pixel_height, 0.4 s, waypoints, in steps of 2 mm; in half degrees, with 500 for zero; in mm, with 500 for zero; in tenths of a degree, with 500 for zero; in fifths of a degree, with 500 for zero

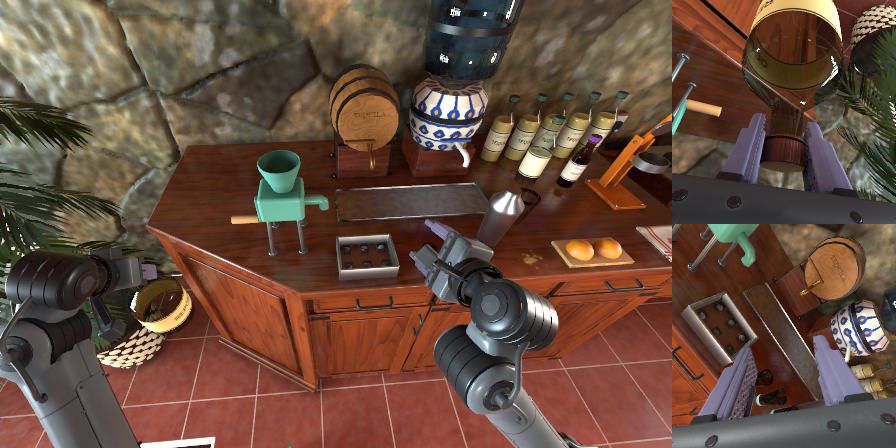R 165 405 350, -20 40 89, 34 -82 45, 56. L -394 489 336, -15 80 59, -97 0 -25, 37. Base. Head -14 46. Camera 1726, 0 72 70, 100 0 0

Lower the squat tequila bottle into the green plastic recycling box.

R426242660500500500500 L157313580500499500464 B500500500 E501501
